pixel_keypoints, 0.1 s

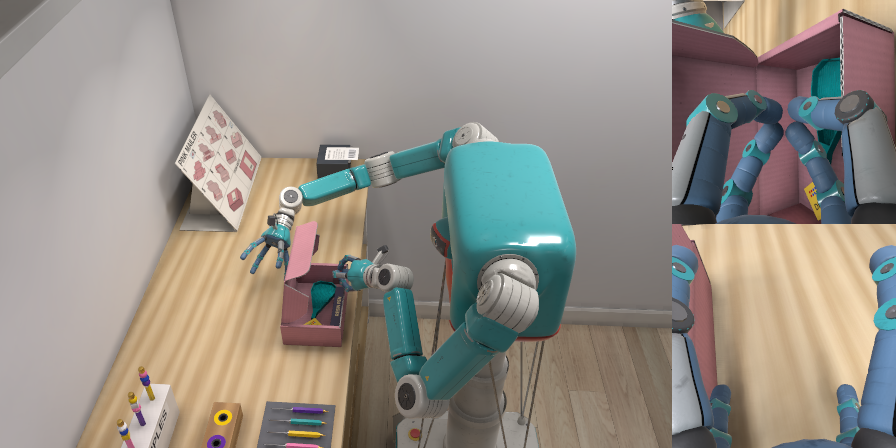R -195 121 1807, -30 87 -38, -57 16 81, 126, tips 0 -73 123, 73 0 123, 0 73 123, -73 0 123. L 13 130 1757, -61 -2 79, 79 -5 61, 10, tips 0 13 120, 11 0 119, 0 -10 119, -11 0 119. Base. Camera 2196, -5 -77 -64

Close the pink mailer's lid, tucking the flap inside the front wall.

R443507499443560499417568498t500499500i500500500r500500500 L549584504524574505513575502t500503502i504500502m500497502r497500502 B500500500
